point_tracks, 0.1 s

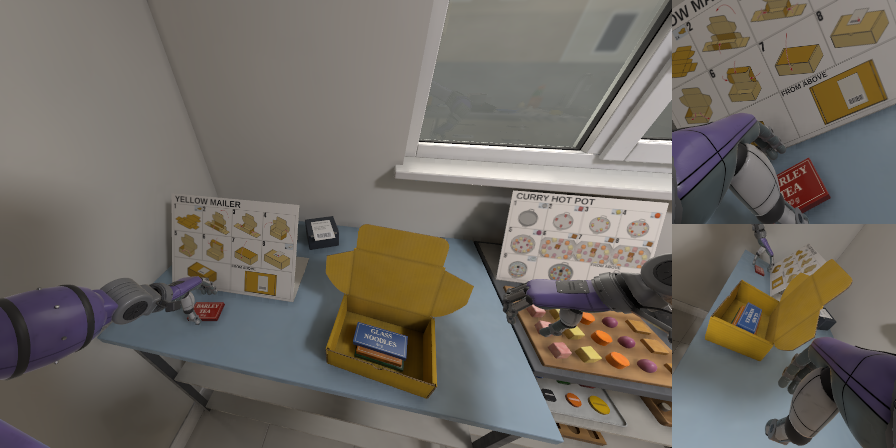R 408 211 475, 0 80 61, -84 -33 44, 42, tips 15 18 124, 21 75 125, 4 75 126, -13 76 122. L -380 235 650, 14 77 63, -1 63 -77, 78, tips 15 -1 125, 21 -94 126, 4 -93 126, -12 -93 122. Base. Camera 1395, 0 -80 -60
0: (562.3, 287.6, 0.402)
1: (545.7, 330.6, 0.461)
2: (510.4, 315.3, 0.488)
3: (0.015, 0.018, 0.124)
4: (0.021, 0.075, 0.125)
5: (0.004, 0.075, 0.126)
6: (-0.013, 0.076, 0.122)
10: (180.4, 278.6, 0.575)
11: (195.8, 320.2, 0.612)
12: (211.4, 289.4, 0.687)
13: (0.015, -0.001, 0.125)
14: (0.021, -0.094, 0.126)
15: (0.004, -0.093, 0.126)
16: (-0.012, -0.093, 0.122)
base: (0.000, 0.000, 0.000)

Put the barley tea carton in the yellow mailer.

0: (562.1, 287.6, 0.402)
1: (545.8, 330.7, 0.461)
2: (510.1, 315.2, 0.489)
6: (-0.013, 0.075, 0.122)
10: (183.5, 282.2, 0.585)
11: (199.0, 321.9, 0.625)
12: (213.2, 293.1, 0.696)
13: (0.015, -0.004, 0.125)
14: (0.021, -0.091, 0.126)
15: (0.004, -0.088, 0.126)
16: (-0.012, -0.088, 0.122)
